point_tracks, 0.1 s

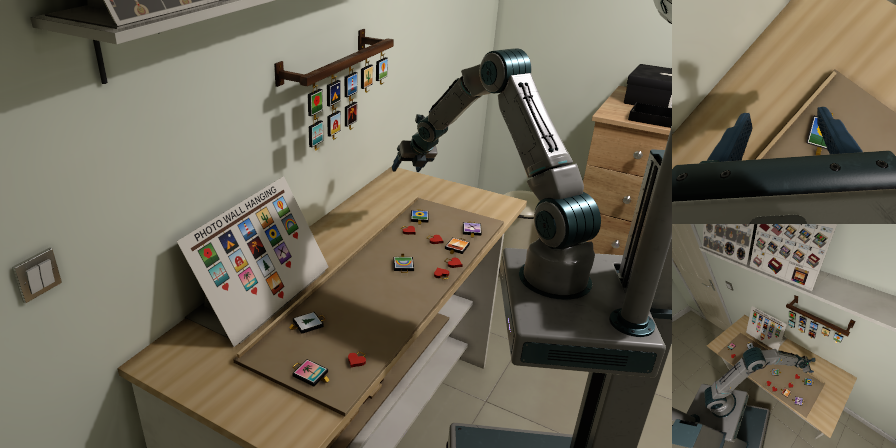R 225 -180 2016, -24 44 87, 96 -1 27, 71. Base. Camera 1061, -1 -86 -50
0: (419.0, 145.8, 1.912)
1: (392.3, 166.2, 2.004)
2: (419.0, 166.7, 2.028)
base: (0.000, 0.000, 0.000)

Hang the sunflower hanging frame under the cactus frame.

0: (419.3, 153.2, 1.971)
1: (398.9, 181.6, 2.052)
2: (426.6, 183.0, 2.058)
